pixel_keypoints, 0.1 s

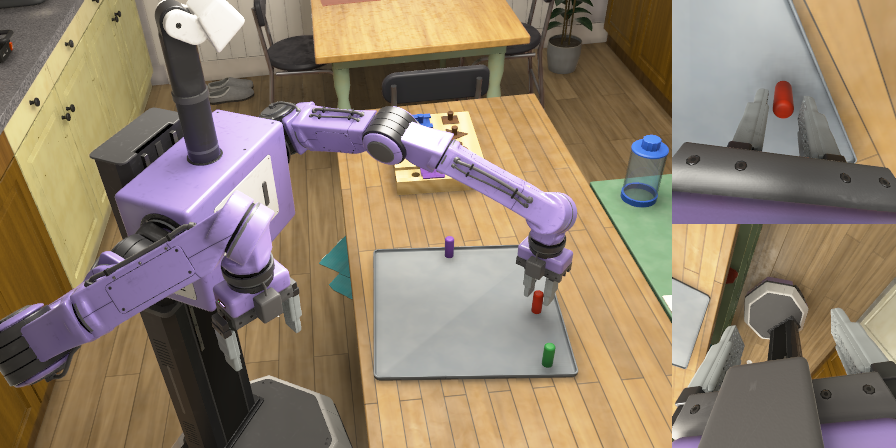R -105 167 999, 8 78 62, -77 44 -46, 94. L 417 142 1422, 8 78 62, 75 37 -55, 33. Base. Camera 1082, -8 -78 -62

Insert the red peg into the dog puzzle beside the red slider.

L707536500705605506696599494
